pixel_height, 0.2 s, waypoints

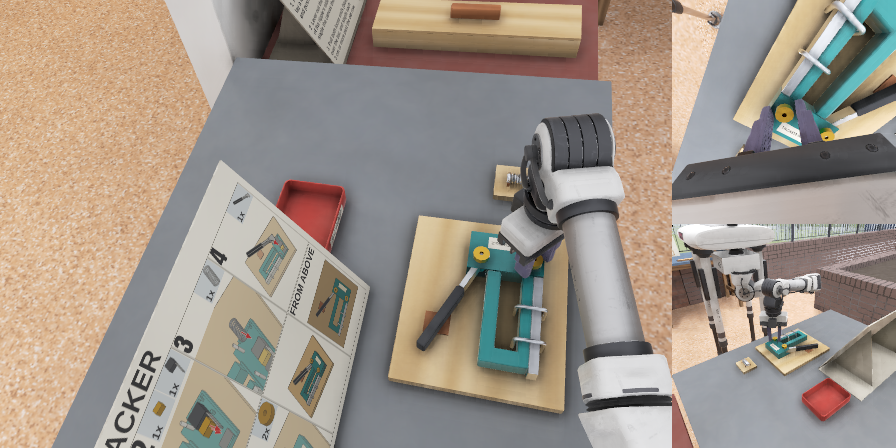R 177 684 380, -1 100 1, -84 0 -55, 29. Base. Camera 741, -11 83 55, 99 13 0

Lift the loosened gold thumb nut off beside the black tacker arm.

R534259056500503500500
